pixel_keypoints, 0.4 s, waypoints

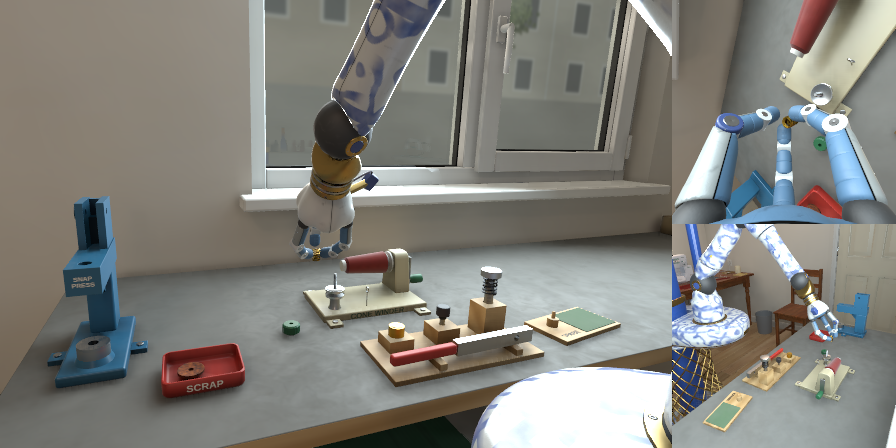R -33 39 730, -17 63 76, 16 78 -61, 14, tips 0 -14 146, 13 8 147, -14 8 147. Base. Camera 325, 3 -98 -22

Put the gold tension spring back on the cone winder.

R512481485500544482502558493t500500500i496499498m503499498 B500500500
